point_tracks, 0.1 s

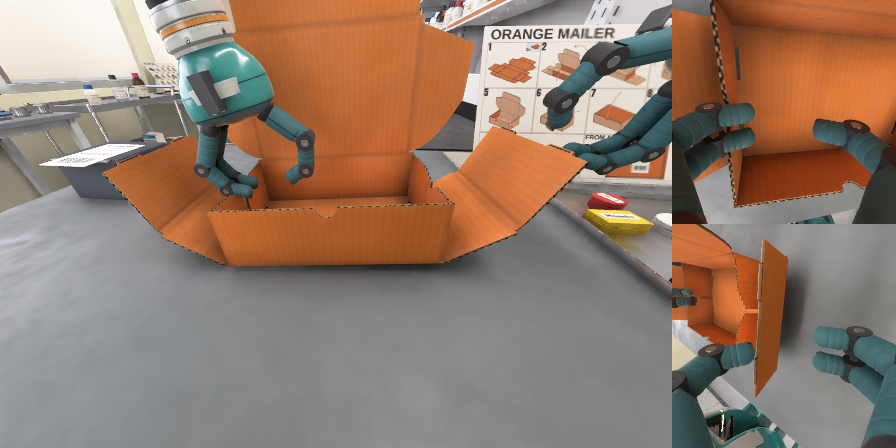R 241 -86 242, -61 52 60, 79 43 44, 45, tips 0 -32 130, 12 30 131, -12 31 131. L -82 -48 293, 25 75 61, 97 -17 -18, 45, tips 0 31 129, 12 -30 130, -12 -31 131. Base. Head 0 34. Camera 192, 0 -83 -56
0: (749.9, 28.2, 0.170)
1: (547.0, 124.7, 0.227)
2: (568.2, 160.1, 0.256)
3: (0.000, -0.032, 0.130)
4: (0.012, 0.030, 0.131)
5: (-0.012, 0.031, 0.131)
10: (221.5, 82.4, 0.220)
11: (295.8, 181.3, 0.288)
12: (250.5, 191.4, 0.299)
13: (0.000, 0.031, 0.129)
14: (0.012, -0.030, 0.130)
15: (-0.012, -0.031, 0.131)
base: (0.000, 0.000, 0.000)
head: (-0.001, 0.600)

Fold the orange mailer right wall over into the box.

0: (736.7, 71.8, 0.189)
1: (554.8, 141.9, 0.236)
2: (567.0, 178.3, 0.269)
5: (-0.012, 0.031, 0.130)
10: (220.7, 94.8, 0.225)
11: (296.8, 188.1, 0.291)
12: (249.6, 199.3, 0.304)
14: (0.012, -0.032, 0.132)
15: (-0.012, -0.038, 0.134)
head: (0.001, 0.599)
